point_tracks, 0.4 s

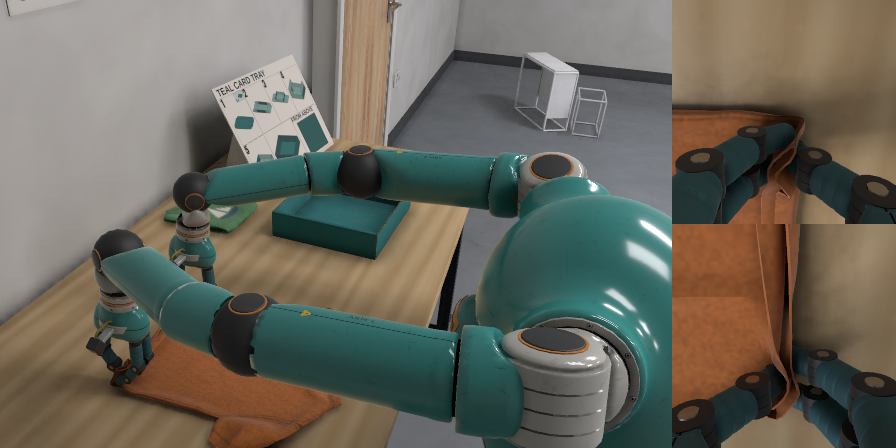R -280 144 1222, -13 85 51, -95 -26 19, 0, tips 0 -5 145, 12 6 147, -12 2 147. L -347 242 1029, -15 85 51, -95 -27 18, 0, tips 0 5 146, 12 -1 146, -12 -5 148. Base. Camera 1548, 3 -87 -48
0: (191.6, 245.8, 1.161)
1: (195.3, 298.7, 1.220)
2: (186.0, 295.8, 1.224)
3: (0.000, -0.005, 0.145)
4: (0.012, 0.006, 0.147)
5: (-0.012, 0.002, 0.147)
10: (120.7, 314.0, 0.968)
11: (117.3, 369.0, 1.031)
12: (128.2, 372.8, 1.027)
13: (0.000, 0.005, 0.146)
14: (0.012, -0.001, 0.146)
15: (-0.012, -0.005, 0.148)
base: (0.000, 0.000, 0.000)

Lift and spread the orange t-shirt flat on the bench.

0: (189.6, 244.7, 1.161)
1: (193.3, 297.6, 1.220)
2: (184.0, 294.7, 1.224)
3: (0.000, -0.013, 0.145)
4: (0.012, 0.012, 0.147)
5: (-0.012, 0.012, 0.147)
10: (118.8, 313.0, 0.969)
11: (115.5, 368.0, 1.031)
12: (126.3, 371.8, 1.028)
13: (0.000, 0.013, 0.145)
14: (0.012, -0.011, 0.146)
15: (-0.012, -0.012, 0.147)
